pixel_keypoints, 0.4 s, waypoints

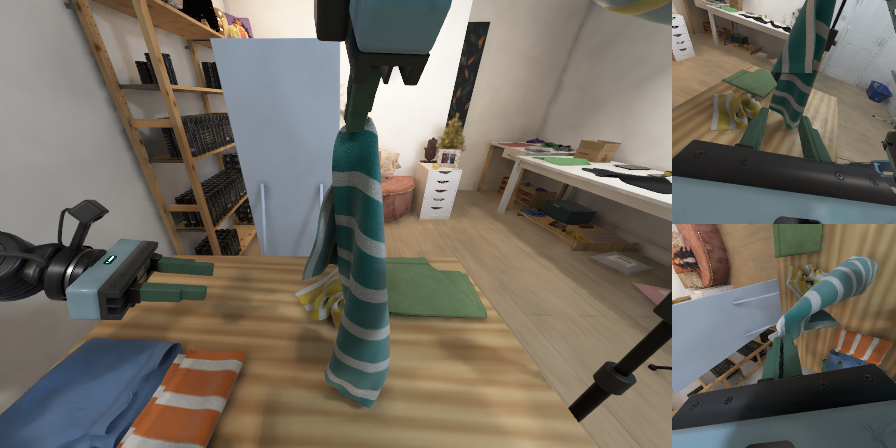R 21 -118 244, -10 40 91, 11 91 -39, 2. L -206 86 342, 91 16 37, 26 46 -85, 43. Base. Head 0 29. Camera 816, 0 -88 -48

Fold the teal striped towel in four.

R555111496518328494521345502 L285578356399598443395559440 B500500500
